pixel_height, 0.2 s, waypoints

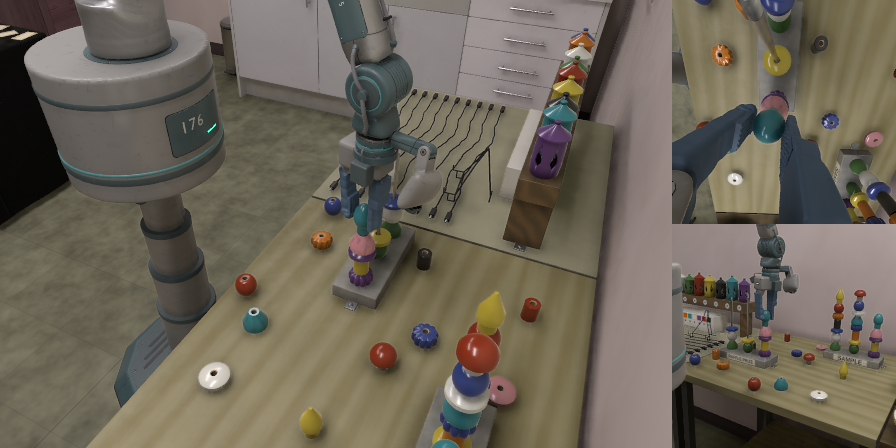R 64 544 690, 1 100 1, 77 0 -64, 35. Base. Camera 731, 0 62 78, 100 0 0

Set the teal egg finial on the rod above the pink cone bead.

R368223186499553501490 B500500500
